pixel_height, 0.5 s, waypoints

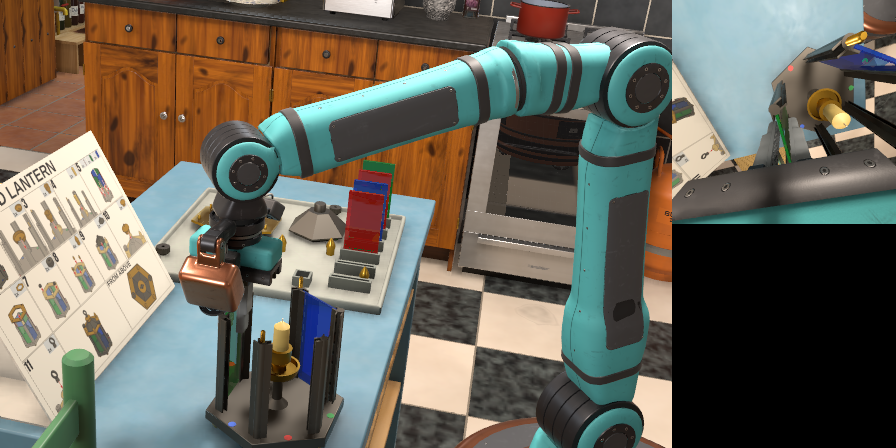R -86 589 1022, 0 100 0, 96 0 -27, 15. Camera 731, 3 39 92, 100 -8 0

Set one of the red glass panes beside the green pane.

R240261221500504500500
